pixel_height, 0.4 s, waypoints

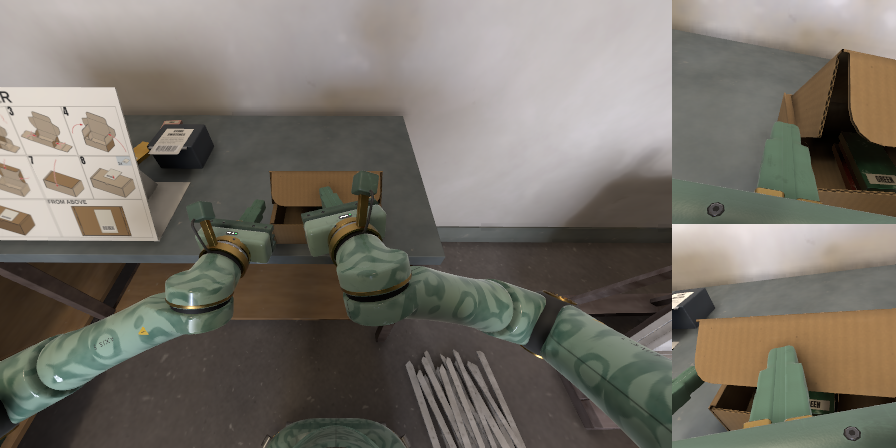R -17 313 312, -29 27 92, 95 0 30, 0. L -150 364 330, 12 23 97, 99 1 -12, 0. Base. Head 0 52. Camera 467, 0 78 62, 100 0 0

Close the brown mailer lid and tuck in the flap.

R326194152500500500501 L265200094482515503501 B500500500 E500500
